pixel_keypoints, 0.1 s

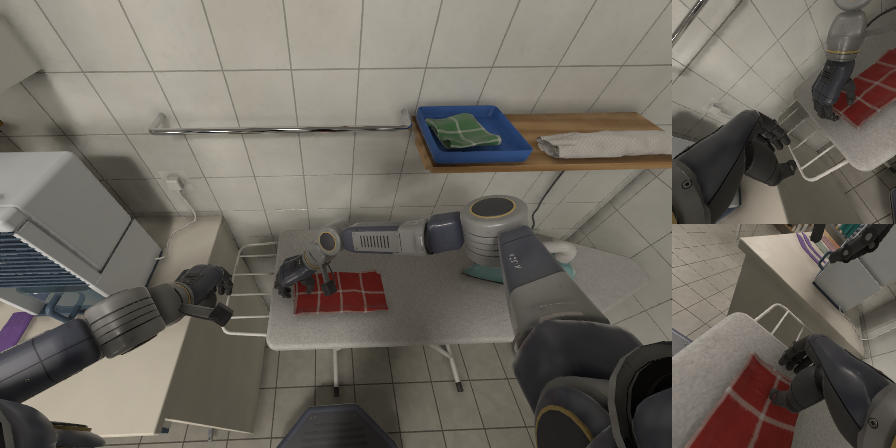R -104 186 734, 3 64 77, -99 11 -5, 39, tips 15 20 125, 21 74 125, 4 74 126, -13 74 121, -27 76 109. L -244 162 574, 0 61 79, -7 79 -61, 24, tips 15 -27 124, 21 -67 125, 4 -67 126, -13 -67 121, -28 -69 109. Base. Camera 1586, 0 -64 -77

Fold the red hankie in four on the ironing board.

R455568509470599507453602508t500500500i500500500m500499500l500500500 L364572500382628497390594503t500500500i500499500m500500500r500500500l500500500 B500500500
